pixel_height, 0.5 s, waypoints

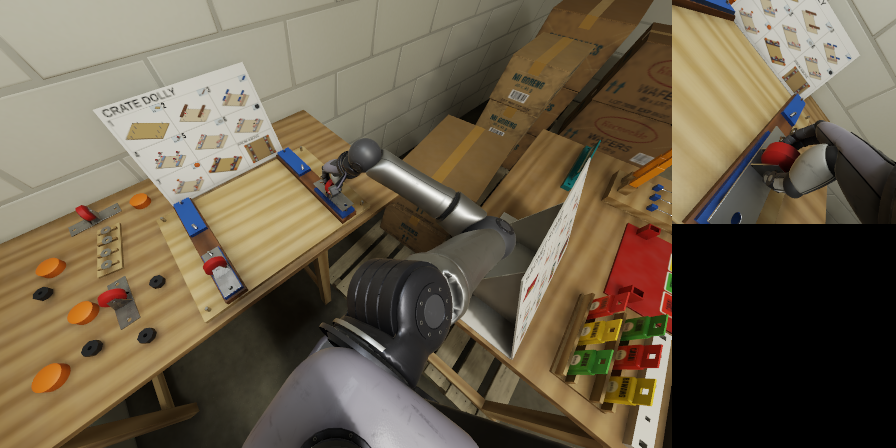R -11 501 448, 0 100 0, -63 0 78, 23, tips 12 20 104, 20 56 105, 5 56 106, -9 36 47. Base. Head -54 57. Camera 594, 0 84 54, 100 0 0

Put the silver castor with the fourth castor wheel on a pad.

R332189082500500500485t501514496i499493498m501494498r500500500 B500500500 E501500
